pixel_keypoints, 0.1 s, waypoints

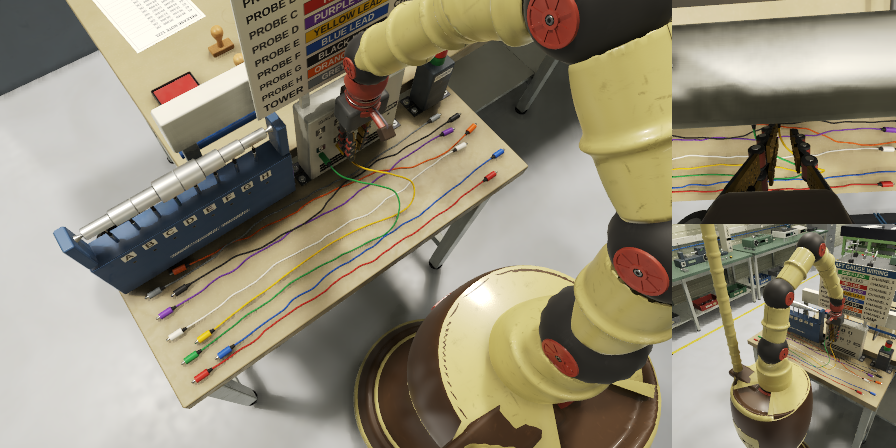R 38 -169 1001, -6 35 94, 82 -52 24, 19. Camera 986, 2 -40 -92

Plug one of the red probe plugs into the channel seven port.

R555338478538389483555382479
